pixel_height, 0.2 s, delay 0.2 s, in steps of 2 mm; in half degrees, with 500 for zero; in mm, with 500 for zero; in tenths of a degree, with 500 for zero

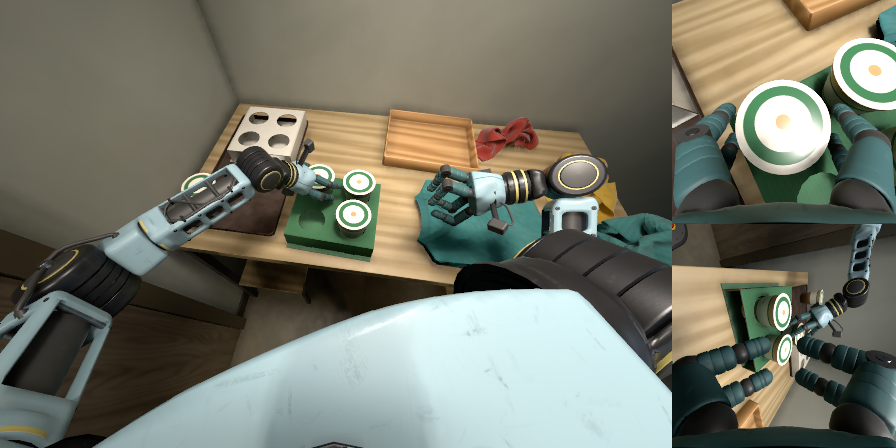R 189 388 274, -87 48 13, -47 -88 13, 22, tips 19 -19 109, 19 19 109, -19 19 109, -19 -19 109. L -49 487 415, 43 75 51, 76 0 -65, 100, tips 19 58 131, 19 -58 131, -19 -57 131, -19 57 131. Base. Camera 1388, 0 87 49, 100 0 0

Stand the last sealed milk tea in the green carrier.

R424201500500500500501i500500500m500500500r500500500 L314172468499500501499t500500500i500501500m500500500r500500500 B500500500
